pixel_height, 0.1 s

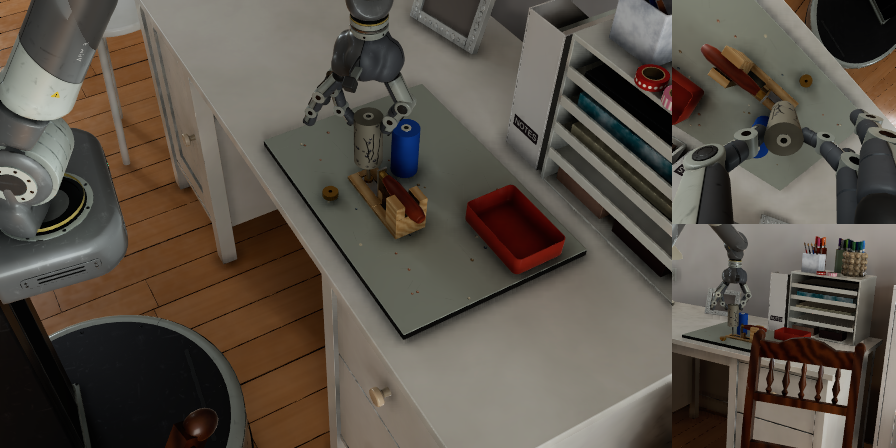R 37 887 1065, 0 100 0, -92 0 39, 41, tips 0 -34 175, 30 95 176, 0 31 178, -30 94 176. Base. Camera 1051, -1 73 68, 100 2 0

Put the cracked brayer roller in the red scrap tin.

R367100201500500500485t500529490i500500500m500456480r500500500 B500500500
